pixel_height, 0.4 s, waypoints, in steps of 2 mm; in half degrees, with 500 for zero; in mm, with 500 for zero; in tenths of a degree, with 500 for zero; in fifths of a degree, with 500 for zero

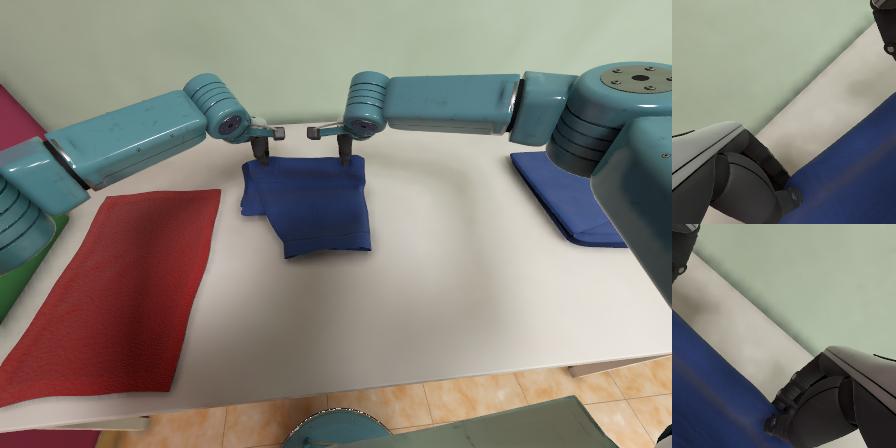R 21 396 502, -4 100 4, -5 -4 100, 1, tips 16 39 124, 20 56 126, 5 55 125. L -163 395 492, 3 100 4, 6 4 -100, 1, tips 18 -42 122, 16 -58 124, 5 -57 124. Base. Head -10 52. Camera 1288, 0 79 62, 100 0 0

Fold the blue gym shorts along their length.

R342164427497500500499t503532484i500477489m500489494 L268166428497500500499t501476488i503520491m500507496 B500500500
